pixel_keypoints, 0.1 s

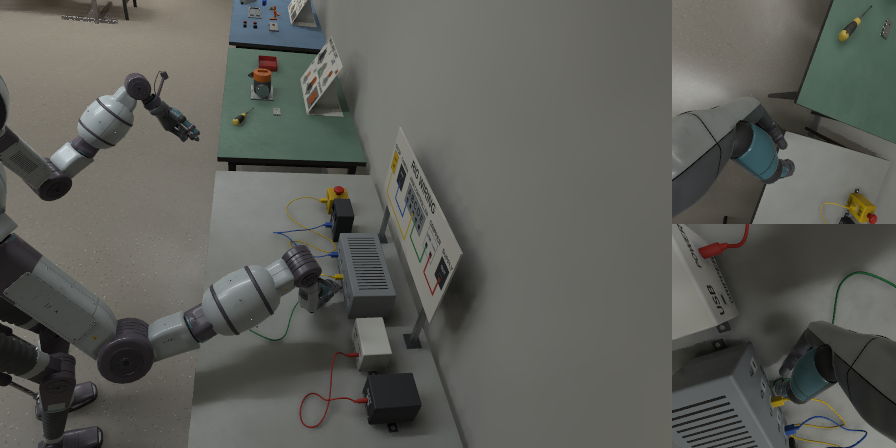R -15 202 1344, 51 -5 86, -48 81 33, 1, tips 22 43 153, 24 73 155, 9 54 93. L -537 -339 1685, 83 54 12, 34 -33 -88, 10, tips 22 -36 153, 23 -80 155, 9 -54 93. Base. Camera 1885, 14 -75 -65

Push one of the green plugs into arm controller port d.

R471602482493593488491598484t500504500i501495500m500500500 L331339500359362497359370503t500500500i500500500m500500500 B500500500
